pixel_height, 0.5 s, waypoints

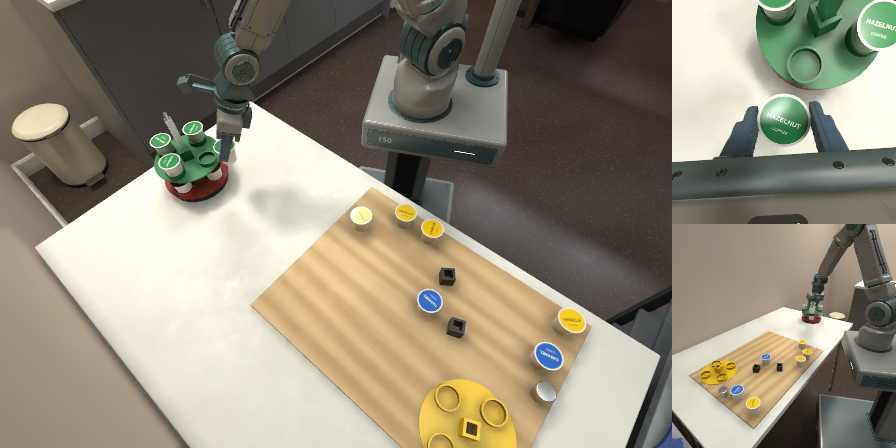R -275 592 599, -37 93 -6, -17 0 99, 49. Base. Camera 743, -2 84 54, 100 3 0

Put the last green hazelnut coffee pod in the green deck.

R197140154499492500497 B500500500
